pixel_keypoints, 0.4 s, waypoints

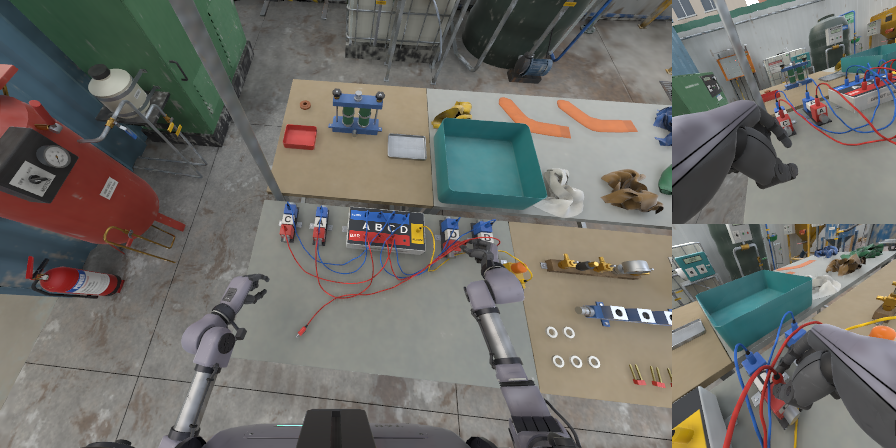R 464 74 813, -41 -23 88, 87 -39 30, 3, tips 13 33 124, 21 58 126, 5 45 63, -12 43 56, -28 40 51. L -239 205 755, 40 10 91, -6 99 -9, 12, tips 15 -27 125, 22 -65 125, 5 -44 74, -11 -40 66, -27 -38 60. Base. Head 0 69. Camera 893, 0 -36 -93

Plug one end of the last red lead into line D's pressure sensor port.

R659544510623529511626527508t503509498i499490497m500500500r500500500l500500500 L399599500t500500500i500501500m500500500r500500500l500500500 B500500500
